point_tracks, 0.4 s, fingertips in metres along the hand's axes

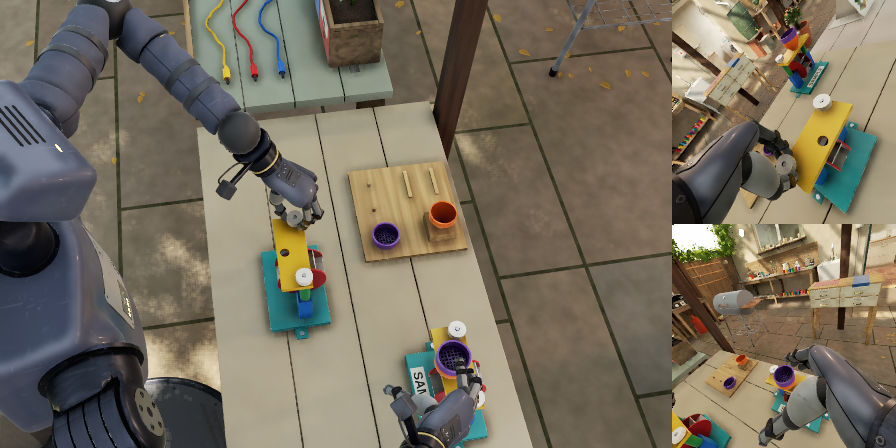R 137 235 1148, -27 -29 92, 94 -27 19, 96, tips 15 -12 123, 21 106 124, 4 106 125, -13 107 122, -28 104 102. L -79 -10 1439, -3 52 86, -94 -31 16, 21, tips 17 -28 124, 24 -64 125, 5 -66 125, -10 -40 58, -21 -40 53. Base. Camera 1403, 2 -52 -86
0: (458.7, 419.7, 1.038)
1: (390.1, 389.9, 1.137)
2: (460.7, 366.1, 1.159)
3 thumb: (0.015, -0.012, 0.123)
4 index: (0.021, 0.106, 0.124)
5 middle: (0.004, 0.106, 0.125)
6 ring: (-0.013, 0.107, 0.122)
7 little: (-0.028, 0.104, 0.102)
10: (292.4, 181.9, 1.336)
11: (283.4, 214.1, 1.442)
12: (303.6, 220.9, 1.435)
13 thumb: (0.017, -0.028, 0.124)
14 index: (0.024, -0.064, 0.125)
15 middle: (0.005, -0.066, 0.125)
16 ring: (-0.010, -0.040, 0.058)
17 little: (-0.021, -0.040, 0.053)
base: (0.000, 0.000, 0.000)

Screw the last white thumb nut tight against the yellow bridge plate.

0: (458.8, 419.8, 1.038)
1: (390.3, 389.9, 1.137)
2: (460.8, 366.2, 1.159)
10: (292.8, 181.8, 1.336)
11: (289.7, 212.9, 1.444)
12: (298.5, 222.0, 1.434)
13 thumb: (0.016, -0.048, 0.118)
14 index: (0.023, -0.055, 0.123)
15 middle: (0.006, -0.057, 0.122)
16 ring: (-0.010, -0.041, 0.057)
17 little: (-0.022, -0.041, 0.051)
